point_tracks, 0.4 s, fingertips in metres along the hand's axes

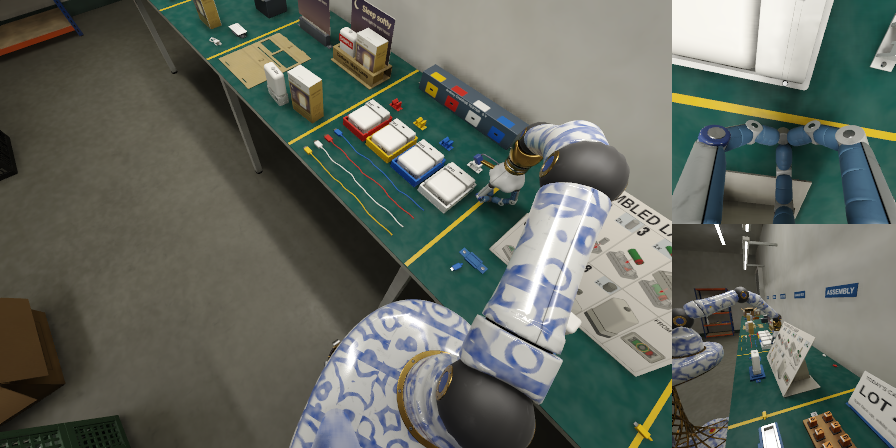R 469 -77 906, 0 48 88, 94 -30 16, 10, tips 0 -14 132, 11 6 132, -11 6 132. Base. Camera 788, 0 -47 -88
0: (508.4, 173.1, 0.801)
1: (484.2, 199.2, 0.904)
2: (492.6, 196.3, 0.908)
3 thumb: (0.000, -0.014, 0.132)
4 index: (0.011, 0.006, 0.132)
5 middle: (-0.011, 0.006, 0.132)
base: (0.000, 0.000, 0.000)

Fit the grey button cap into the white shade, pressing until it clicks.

0: (514.6, 171.0, 0.705)
1: (488.1, 199.6, 0.809)
2: (494.6, 197.9, 0.812)
3 thumb: (0.000, -0.007, 0.128)
4 index: (0.003, 0.001, 0.126)
5 middle: (-0.002, 0.001, 0.126)
